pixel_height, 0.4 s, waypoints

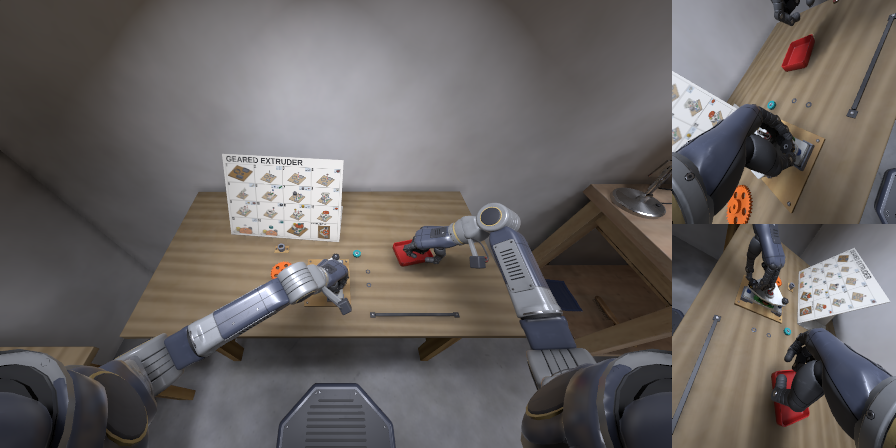R 250 606 370, 0 100 0, -94 0 34, 11, tips 18 28 106, 17 66 107, 6 43 74, -10 40 66, -22 39 59. L 1 659 303, 1 100 0, -58 0 -81, 17, tips 14 -30 124, 24 -62 125, 6 -62 125, -10 -41 57, -22 -41 51. Base. Head 0 50. Camera 733, 0 77 64, 100 0 0

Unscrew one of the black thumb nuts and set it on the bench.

R419258126500500500499t500500500i500500500m500500500r500500500l500500500 L335288072500413501485t502488497i499505499m500504499r500498499l500500500 B500500500
